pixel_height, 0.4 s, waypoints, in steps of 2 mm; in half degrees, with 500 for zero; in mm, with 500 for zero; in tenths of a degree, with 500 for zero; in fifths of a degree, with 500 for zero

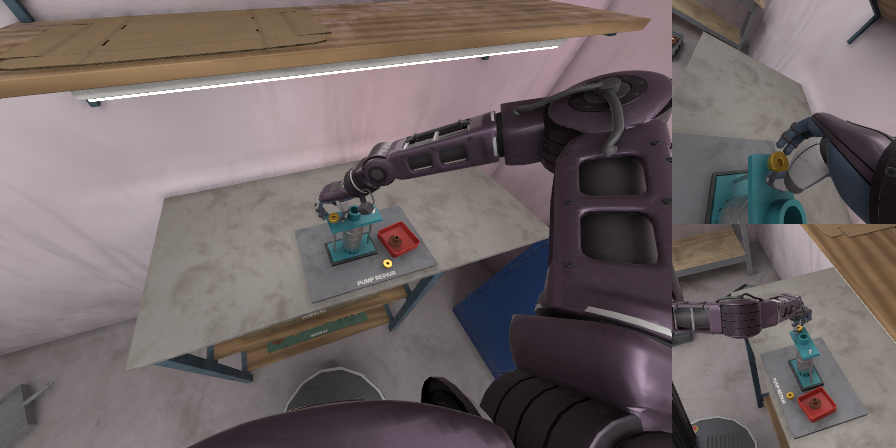R -8 434 368, 1 100 1, -94 0 33, 31, tips 13 18 105, 20 61 105, 5 61 106, -8 34 55, -18 33 50. Base. Head -7 52. Camera 1526, 0 78 62, 100 0 0

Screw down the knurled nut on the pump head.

R333216546499420500499t500500500i500500500m500500500r500500500l500500500 B500500500
